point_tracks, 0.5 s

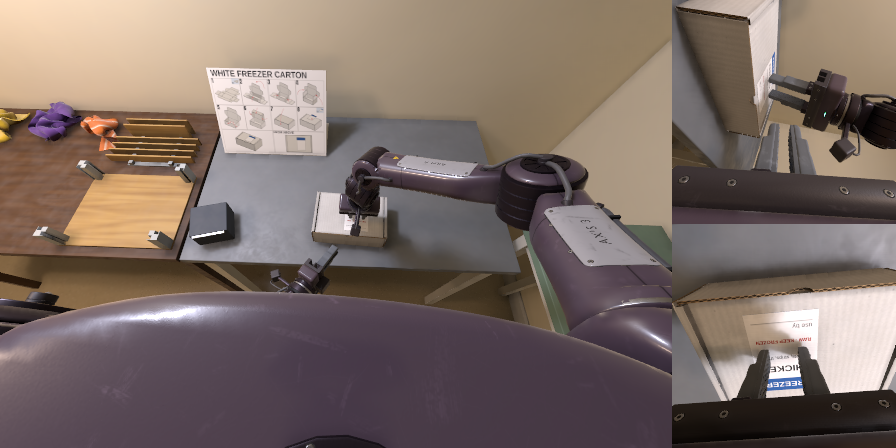R 68 -28 808, 2 26 97, -100 -8 4, 30. L -8 78 711, 57 -67 48, 1 -57 -82, 10. Base. Camera 808, 0 -45 -89
0: (358.9, 201.4, 0.692)
1: (364.0, 214.7, 0.807)
2: (348.4, 213.5, 0.810)
10: (305.3, 284.4, 0.653)
11: (332.1, 248.2, 0.698)
12: (332.0, 253.4, 0.723)
base: (0.000, 0.000, 0.000)

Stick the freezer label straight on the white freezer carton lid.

0: (358.0, 212.2, 0.691)
1: (363.4, 224.0, 0.806)
2: (347.7, 222.8, 0.808)
10: (305.1, 285.1, 0.652)
11: (331.9, 248.8, 0.697)
12: (331.9, 254.0, 0.722)
